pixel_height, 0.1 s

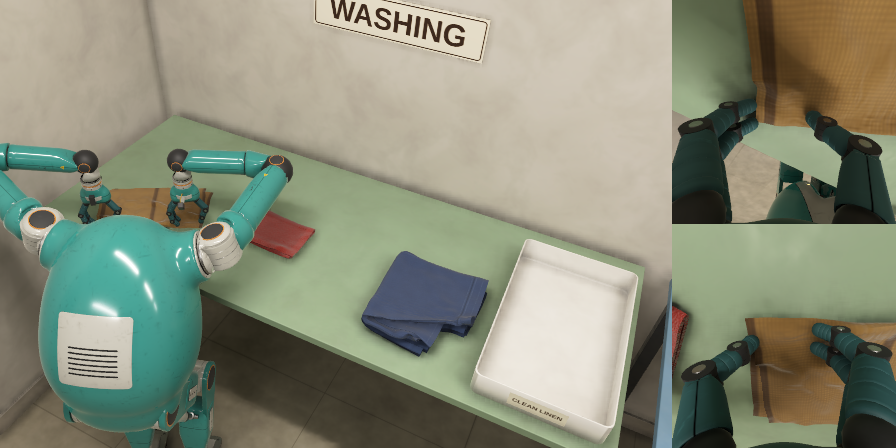R -433 1280 1467, 0 100 0, -100 0 -9, 57, tips 0 -36 145, 12 38 145, -12 37 145. L -704 1278 1444, 1 100 0, 100 0 9, 53, tips 0 33 145, 12 -37 146, -12 -37 146. Base. Camera 1297, 2 66 75, 100 -3 0

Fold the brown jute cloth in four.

R190219017500500500463t500522495i500480498m500480498 L101221019500500500471t500482496i500516498m500518498 B500500500
